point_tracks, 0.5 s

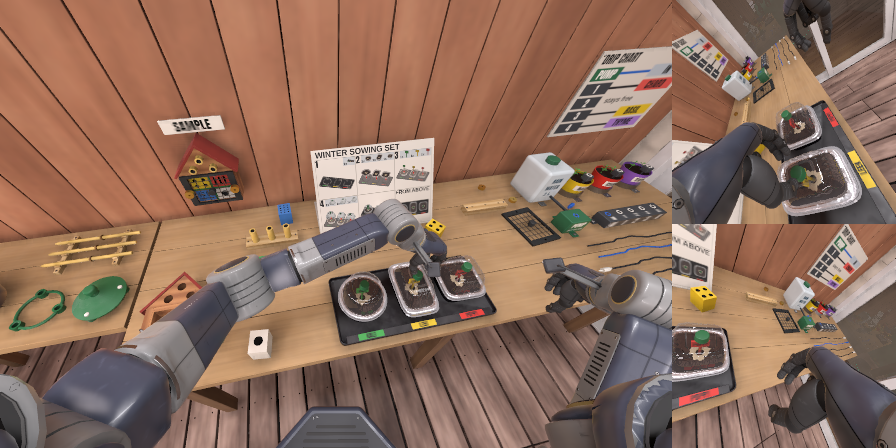R 479 163 568, 0 66 75, 56 -62 54, 38, tips 15 20 124, 24 73 125, 7 73 125, -10 40 66, -21 39 60. L 223 112 664, 0 67 74, -92 29 -25, 34, tips 15 -24 124, 23 -73 125, 6 -73 125, -10 -41 65, -21 -39 58. Base. Head 0 49. Camera 1548, 0 -66 -75
0: (593.2, 268.3, 0.478)
1: (550.7, 307.4, 0.552)
2: (553.5, 287.0, 0.584)
3: (0.015, 0.020, 0.124)
4: (0.024, 0.073, 0.125)
5: (0.007, 0.073, 0.125)
6: (-0.010, 0.040, 0.066)
7: (-0.021, 0.039, 0.060)
10: (434.9, 237.1, 0.575)
11: (412.8, 269.8, 0.657)
12: (430.3, 262.9, 0.671)
13: (0.015, -0.024, 0.124)
14: (0.023, -0.073, 0.125)
15: (0.006, -0.073, 0.125)
16: (-0.010, -0.041, 0.065)
17: (-0.021, -0.039, 0.058)
base: (0.000, 0.000, 0.000)
head: (-0.001, 0.849)

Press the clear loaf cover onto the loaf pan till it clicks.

0: (593.3, 268.4, 0.477)
1: (550.8, 307.6, 0.552)
2: (553.6, 287.2, 0.583)
3: (0.015, 0.021, 0.124)
5: (0.007, 0.074, 0.125)
7: (-0.021, 0.039, 0.059)
10: (463.4, 244.2, 0.476)
11: (432.3, 282.0, 0.558)
12: (453.9, 273.0, 0.573)
13: (0.015, -0.020, 0.124)
14: (0.023, -0.074, 0.126)
16: (-0.010, -0.040, 0.066)
17: (-0.021, -0.039, 0.060)
